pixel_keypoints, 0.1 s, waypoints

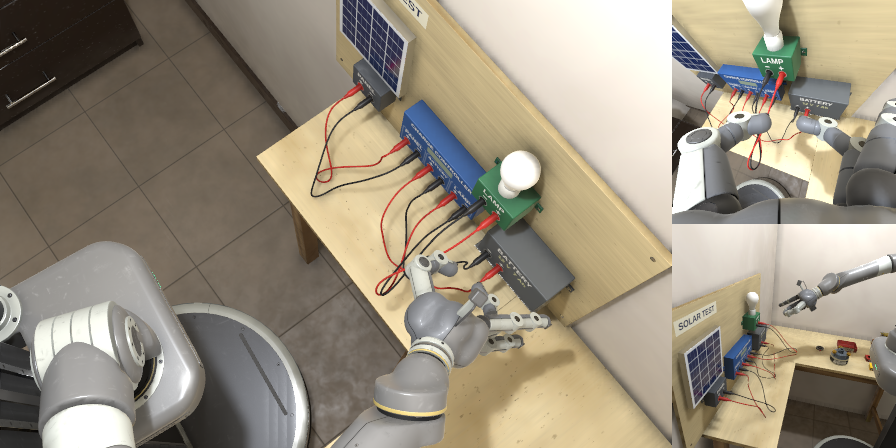R 194 79 1097, 38 -52 76, 79 61 2, 30, tips 0 -28 158, 30 125 157, 0 26 160, -30 124 157. Base. Camera 1388, 0 -30 -95

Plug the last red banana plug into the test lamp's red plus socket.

R608672484617581487643606483t500500500i500499501m500501500r500500501 B500500500
